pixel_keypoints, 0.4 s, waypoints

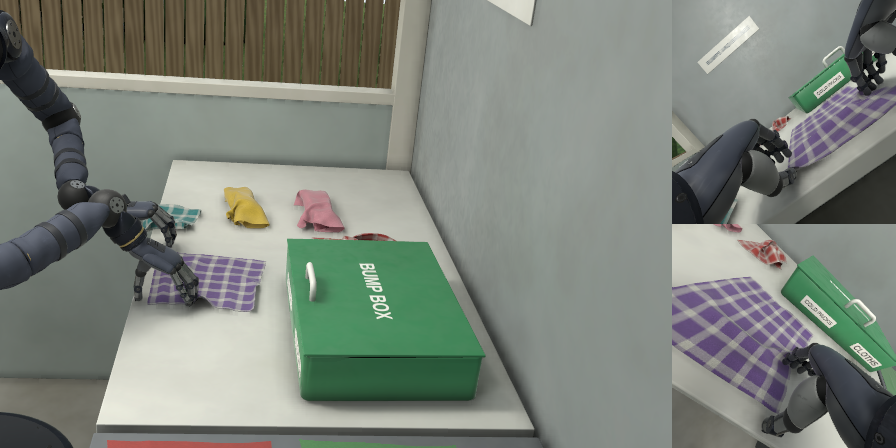R -350 145 1674, -8 92 39, 99 2 16, 86, tips 15 -2 124, 21 97 126, 4 100 125, -13 96 122, -27 95 107. L -392 47 1862, 54 78 31, -84 48 24, 16, tips 15 -31 124, 21 -62 125, 4 -62 125, -13 -62 122, -28 -64 110. Base. Camera 832, 8 -92 -39

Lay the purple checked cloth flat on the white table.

R326525500303604500352604500t500500500i499499500m501495501r500500500l500502500 L295467500320536500334523500t500500500i500500500m500500500r499500501l499500500 B500500500
